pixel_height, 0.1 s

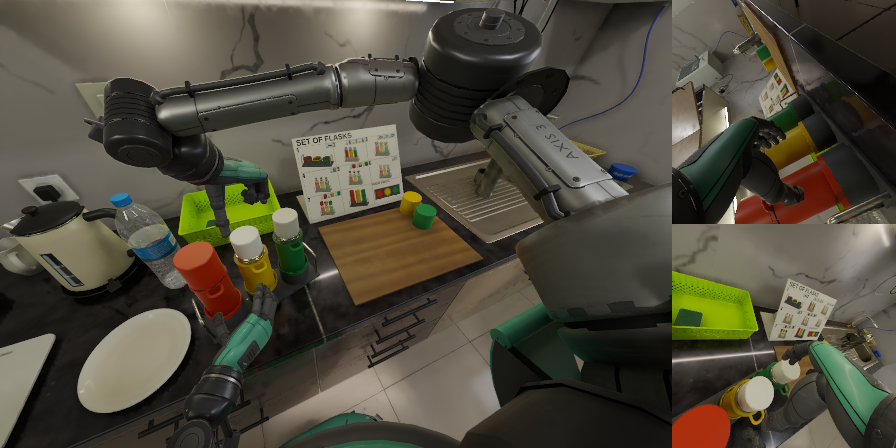R -172 271 333, -1 100 1, 33 0 94, 90, tips 15 -6 124, 24 99 126, 6 99 125, -10 40 64, -22 40 59. L -190 446 234, -55 17 82, -83 0 -55, 76, tips 15 -1 124, 21 -92 125, 4 -92 126, -13 -92 122, -28 -93 108. Base. Head -23 40. Camera 551, 1 67 74, 100 -1 0

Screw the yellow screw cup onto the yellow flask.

R271205269499498499501t500499500i500500500m500500500r500500502l501500501 L262297102500491501499t500500500i500500500m500500500r500500500l500500500 B500500500
